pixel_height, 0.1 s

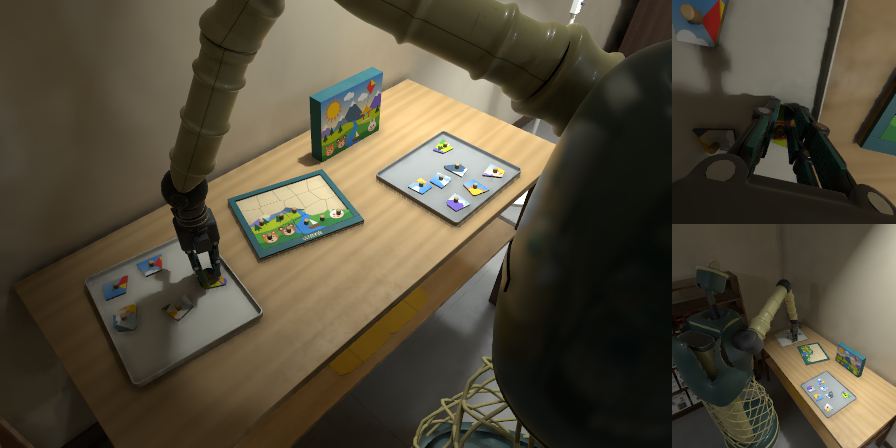R -290 826 716, 0 100 0, 90 0 43, 22. Base. Camera 859, 0 69 72, 100 0 0

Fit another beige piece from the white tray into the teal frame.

R206266033500500500478 B500500500
